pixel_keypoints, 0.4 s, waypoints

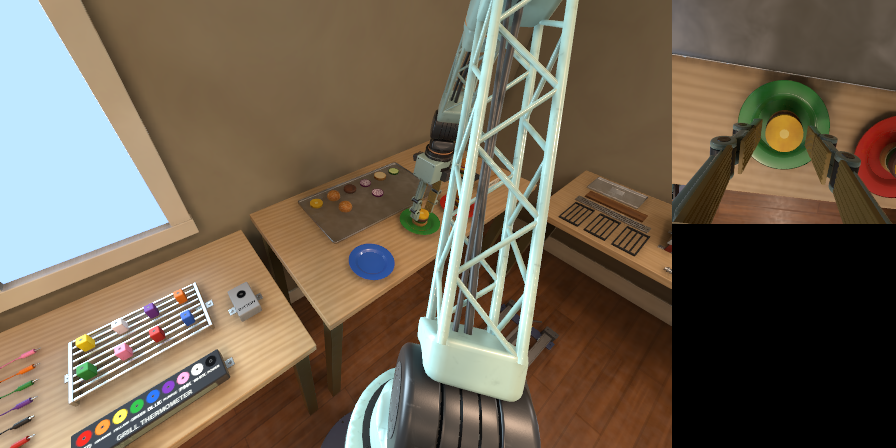R 336 -55 1057, 0 72 70, 82 -40 41, 68. Camera 765, 0 -72 -69

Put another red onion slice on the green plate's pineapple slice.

R590431497576475500590464495
